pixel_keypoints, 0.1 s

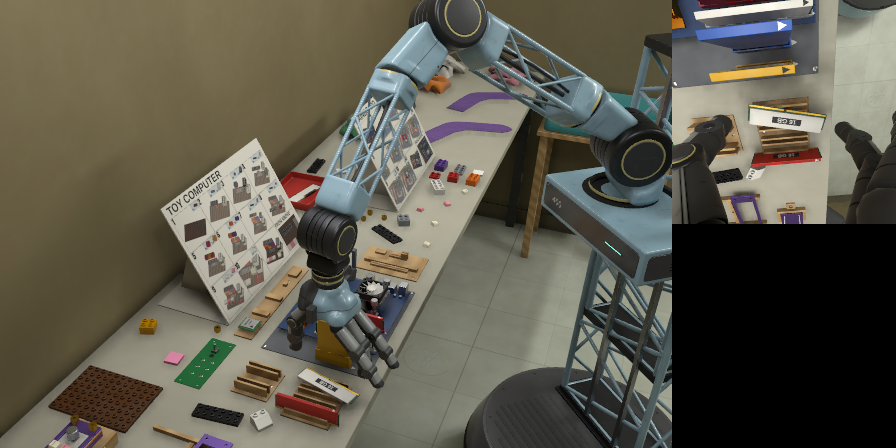R -14 255 1438, 0 86 51, 85 26 -45, 130, tips 0 -78 176, 30 124 157, 0 76 178, -30 124 157. Camera 1015, 1 -87 -50

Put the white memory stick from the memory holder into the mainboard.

R490641500459691504524740493t500494500i500500500m500506500r500500500
